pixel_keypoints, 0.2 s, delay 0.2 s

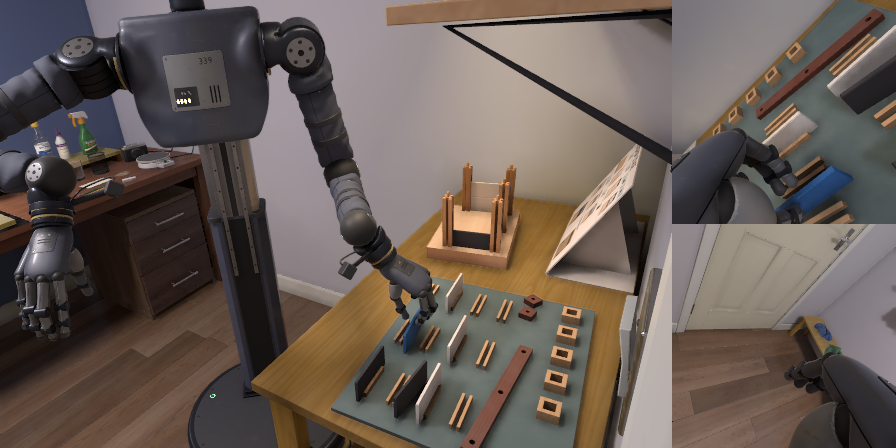R -430 140 770, 9 90 42, 12 41 -90, 96, tips 15 -12 123, 21 106 124, 4 106 125, -13 107 122, -28 104 102. L 160 191 977, 15 83 53, -88 -13 45, 16, tips 15 -31 124, 23 -63 126, 7 -62 125, -10 -40 66, -22 -39 59. Base. Camera 664, -9 -90 -42

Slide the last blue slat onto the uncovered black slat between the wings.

L571583511570646506579650513t500492500i500509500m500508500r500500500l500500499
